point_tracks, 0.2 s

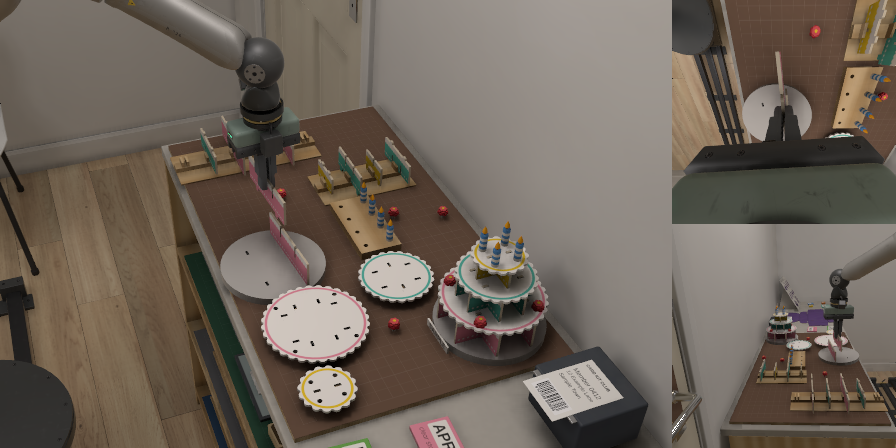R -118 -74 1489, 0 78 62, 90 -27 34, 3. Base. Camera 1004, 1 -79 -62
0: (261.7, 119.1, 1.414)
1: (259.2, 181.3, 1.485)
2: (271.6, 177.9, 1.493)
base: (0.000, 0.000, 0.000)

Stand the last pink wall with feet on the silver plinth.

0: (255.6, 144.6, 1.388)
1: (253.6, 206.7, 1.459)
2: (264.7, 203.6, 1.466)
